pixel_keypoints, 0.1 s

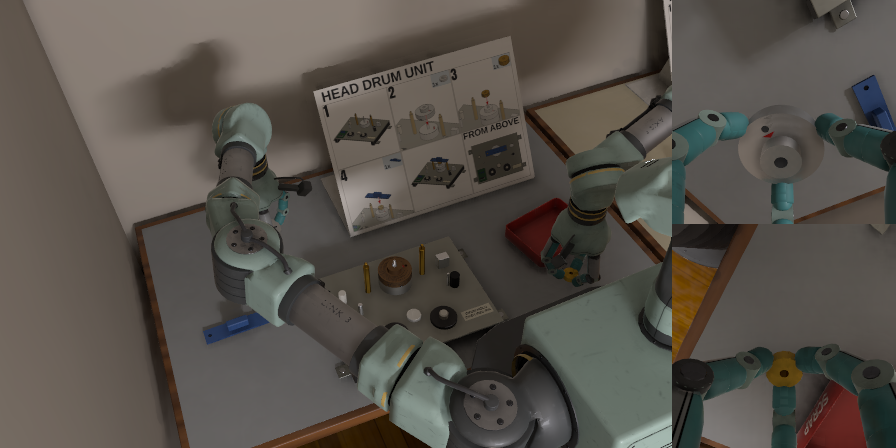R 416 86 1261, 8 69 72, -39 -64 66, 20, tips 0 -18 146, 15 9 146, -16 9 147. L -131 12 1317, 9 69 72, 33 66 -68, 56, tips 0 34 146, 31 -19 147, -32 -20 146. Base. Camera 1066, -9 -69 -72

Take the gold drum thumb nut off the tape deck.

R752525521744598523736584515t500509496i488494494m512493494 L418437500433525504424492496t500489497i480507494m519508494 B500500500
